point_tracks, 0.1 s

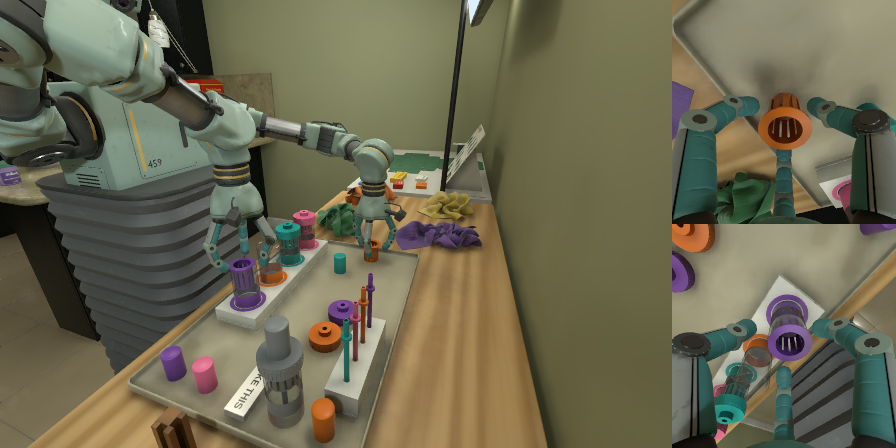R -177 64 601, 1 92 39, -96 -9 25, 64, tips 0 -39 147, 35 20 147, -35 20 146. L 97 61 844, 2 92 39, -33 37 -87, 55, tips 0 35 147, 32 -18 147, -30 -17 147. Base. Camera 431, -2 -92 -39
0: (234.8, 196.9, 0.555)
1: (263.1, 258.7, 0.591)
2: (224.5, 253.6, 0.612)
3: (0.000, -0.039, 0.147)
4: (0.035, 0.020, 0.147)
5: (-0.035, 0.020, 0.146)
10: (372.1, 203.5, 0.798)
11: (367.6, 251.6, 0.811)
12: (374.0, 239.6, 0.876)
13: (0.000, 0.035, 0.147)
14: (0.032, -0.018, 0.147)
15: (-0.030, -0.017, 0.147)
base: (0.000, 0.000, 0.000)

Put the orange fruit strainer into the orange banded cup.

0: (251.5, 189.9, 0.516)
1: (280.4, 256.9, 0.551)
2: (239.2, 250.9, 0.574)
10: (372.0, 203.7, 0.798)
11: (368.0, 250.9, 0.816)
12: (373.6, 240.5, 0.872)
13: (0.000, 0.029, 0.147)
14: (0.028, -0.015, 0.147)
15: (-0.025, -0.014, 0.147)
